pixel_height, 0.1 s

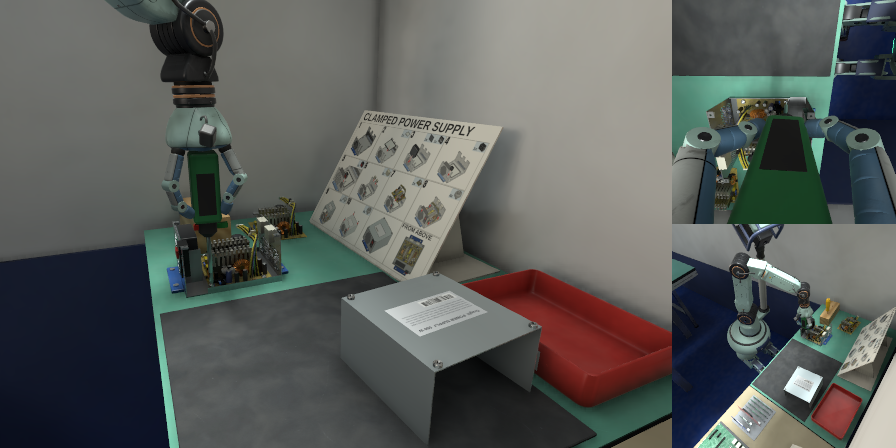R -199 188 651, 3 100 -2, -100 3 9, 40, tips 0 -28 146, 25 16 145, -23 12 144. Base. Camera 330, 0 31 95, 100 -1 0

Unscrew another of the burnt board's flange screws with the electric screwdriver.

R206210134500500500485t500530486i466479479m534482477 B500500500
